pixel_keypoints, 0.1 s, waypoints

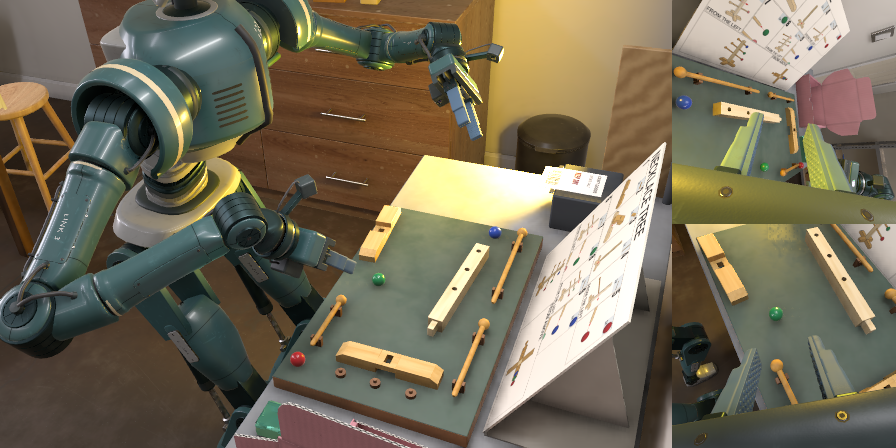R -2 59 1159, 61 30 73, 72 17 -67, 46. L 228 -168 1282, 16 84 -52, -55 -36 -75, 40. Base. Camera 853, -6 -81 -58

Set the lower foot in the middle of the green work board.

R467507524493542524525554528 L614282493627350496637373499 B500500500
